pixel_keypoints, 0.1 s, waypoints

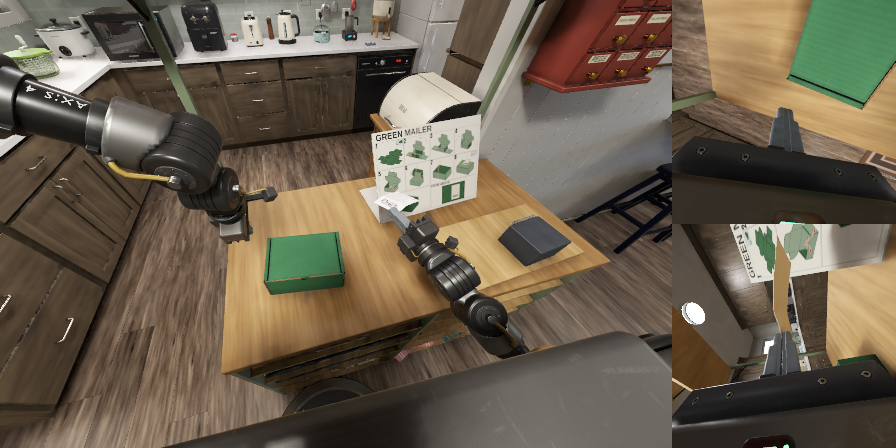R 151 -28 587, -45 -68 58, 0 64 76, 0. L -223 15 565, -8 35 93, 18 92 -33, 0. Base. Head -11 49. Camera 1450, 0 -65 -76

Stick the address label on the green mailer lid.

R569542502527500468527507468 L409472515424508511424498512 B500500500 E501500
